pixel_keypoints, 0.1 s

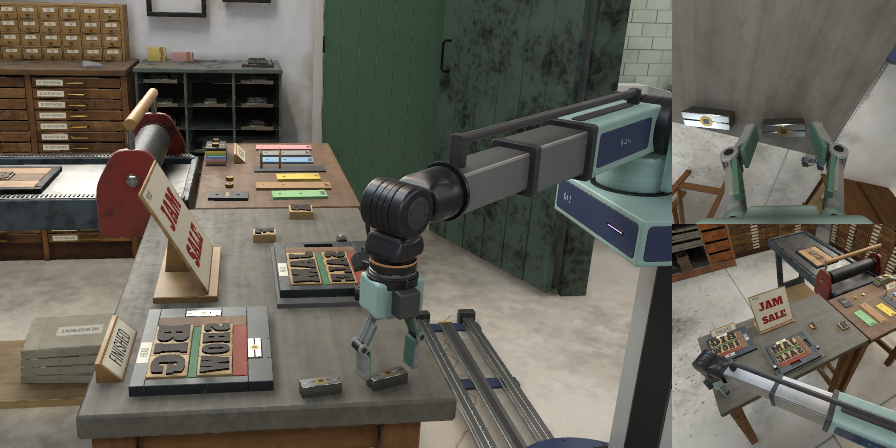R 71 194 997, -3 94 33, 89 -12 43, 65. Camera 1395, 3 -95 -32

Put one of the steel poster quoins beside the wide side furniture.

R555592501523720501576701501
